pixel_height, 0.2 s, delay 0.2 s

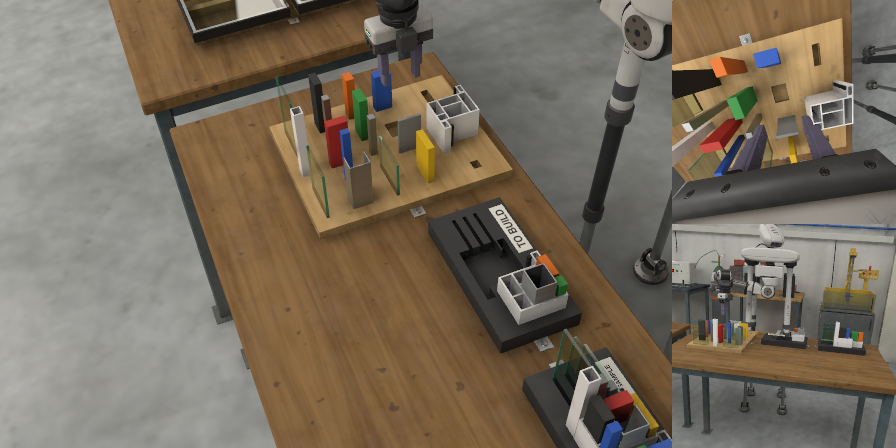R 41 927 1191, 0 100 -1, 94 0 34, 49. Base. Camera 1071, -6 74 67, 100 8 0

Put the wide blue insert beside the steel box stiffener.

R380059119501500500500
